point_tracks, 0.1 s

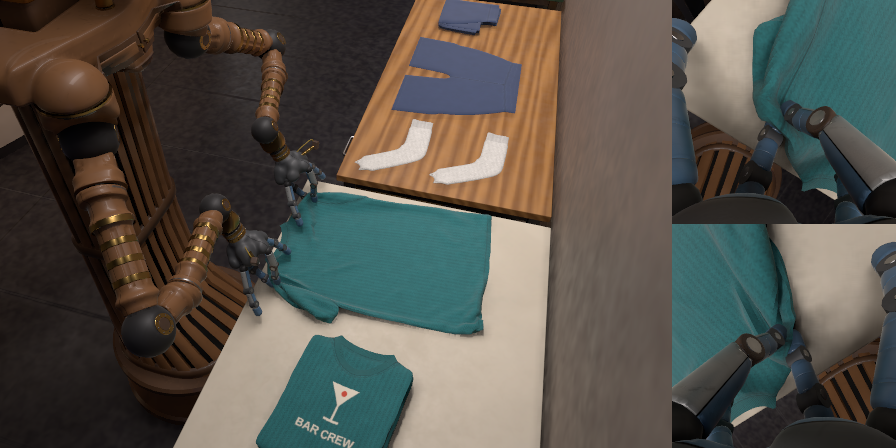R -182 160 1649, 48 71 51, -83 18 54, 0, tips 0 -8 182, 116 0 177, 7 6 182, -116 0 177. L -82 -86 1885, 48 71 52, 83 -16 -53, 0, tips 0 8 181, 116 0 177, 1 -9 183, -116 0 177. Base. Camera 2131, 0 -70 -72
0: (248.7, 250.1, 1.588)
1: (274.6, 278.1, 1.644)
2: (269.3, 279.0, 1.654)
3: (0.000, -0.008, 0.182)
4: (0.116, 0.000, 0.177)
5: (0.007, 0.006, 0.182)
6: (-0.116, 0.000, 0.177)
10: (291.3, 169.4, 1.822)
11: (312.5, 196.3, 1.880)
12: (307.6, 197.5, 1.890)
13: (0.000, 0.008, 0.181)
14: (0.116, 0.000, 0.177)
15: (0.001, -0.009, 0.183)
16: (-0.116, 0.000, 0.177)
base: (0.000, 0.000, 0.000)

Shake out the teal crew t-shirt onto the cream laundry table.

0: (248.1, 250.3, 1.587)
1: (273.8, 278.3, 1.645)
2: (268.5, 279.1, 1.655)
3: (0.000, 0.025, 0.159)
4: (0.116, 0.000, 0.176)
5: (0.000, -0.039, 0.150)
10: (290.5, 169.8, 1.825)
11: (311.6, 196.7, 1.882)
12: (306.8, 197.8, 1.893)
13: (0.000, -0.023, 0.160)
14: (0.116, 0.000, 0.176)
15: (0.000, 0.037, 0.150)
